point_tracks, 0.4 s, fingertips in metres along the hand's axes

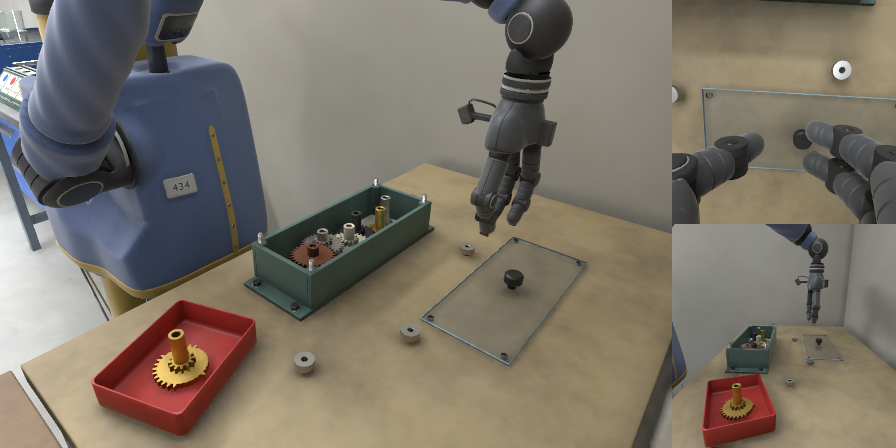R 244 -13 700, -2 88 48, 68 -34 65, 35, tips 0 -29 176, 15 29 178, -15 28 178. Base. Camera 1283, 0 -88 -48
0: (512.8, 137.7, 0.642)
1: (487.8, 220.3, 0.682)
2: (504.2, 208.3, 0.718)
3 thumb: (0.000, -0.029, 0.176)
4 index: (0.015, 0.029, 0.178)
5 middle: (-0.015, 0.028, 0.178)
base: (0.000, 0.000, 0.000)

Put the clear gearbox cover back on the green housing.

0: (534.9, 181.1, 0.671)
1: (511.2, 258.3, 0.711)
2: (525.6, 244.5, 0.747)
